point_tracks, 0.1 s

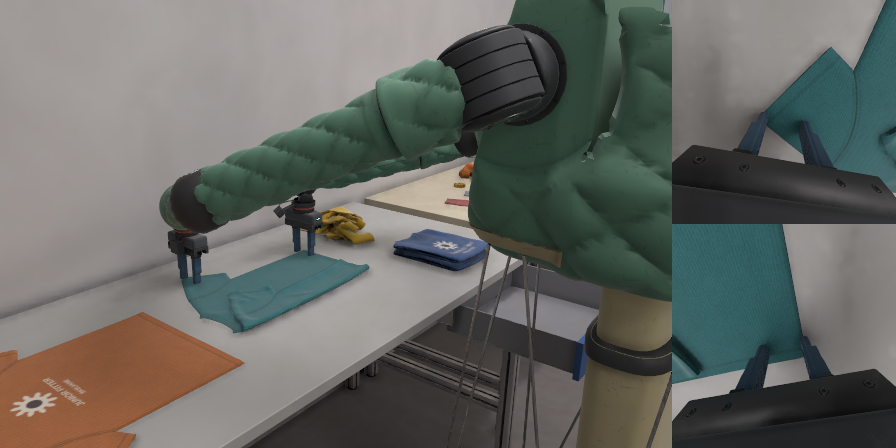R -95 76 1895, 0 95 31, -77 -20 61, 44. L -389 140 1694, 0 95 31, 77 20 -61, 44. Base. Camera 1473, 0 -95 -31
0: (302.6, 209.8, 1.858)
1: (311.2, 250.7, 1.876)
2: (295.3, 245.9, 1.915)
10: (186.1, 232.8, 1.657)
11: (197.1, 278.4, 1.674)
12: (181.8, 272.4, 1.713)
base: (0.000, 0.000, 0.000)

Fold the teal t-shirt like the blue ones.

0: (302.6, 211.0, 1.859)
1: (311.1, 251.8, 1.876)
2: (295.3, 247.0, 1.915)
10: (186.0, 233.7, 1.657)
11: (196.9, 279.2, 1.675)
12: (181.7, 273.3, 1.714)
